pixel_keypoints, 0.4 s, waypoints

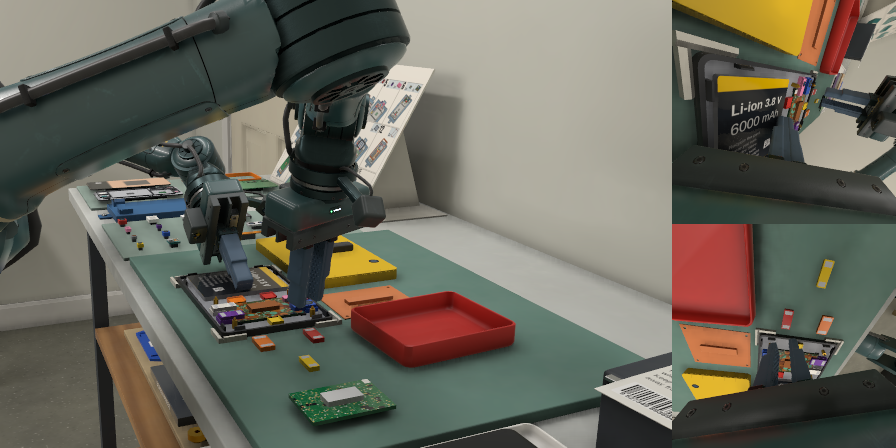R -32 73 850, -14 90 41, -68 21 -70, 15. L -115 66 957, 36 72 -60, 23 -69 -69, 0. Base. Camera 341, 2 -97 -25

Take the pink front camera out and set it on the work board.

R477441528472585523457600517 L379496501404598504401612504 B500500500
